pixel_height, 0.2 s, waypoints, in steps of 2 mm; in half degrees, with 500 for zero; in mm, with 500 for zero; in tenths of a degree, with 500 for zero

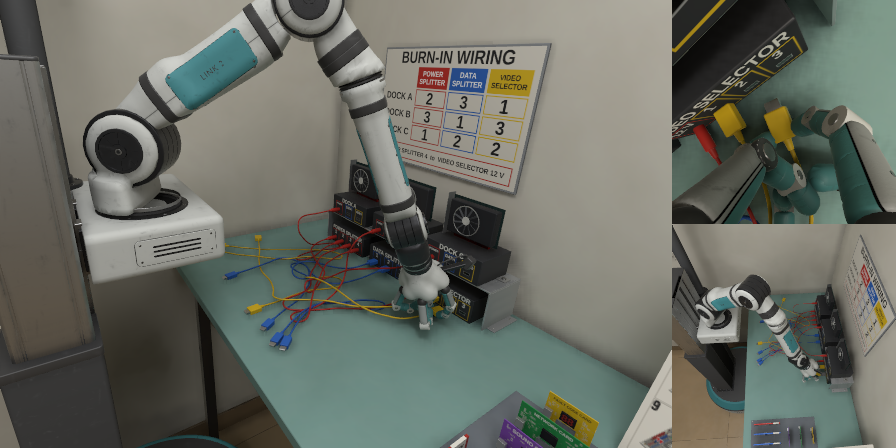R 245 481 735, 40 88 27, -72 48 -50, 39, tips 0 28 100, 17 0 144, 16 22 108, -16 22 108, -14 -4 144. Base. Camera 1305, 2 36 93, 100 -6 0

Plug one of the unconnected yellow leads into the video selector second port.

R433309412501499500499t500500500i484500492m500500500r500500500l515502491 B500500500
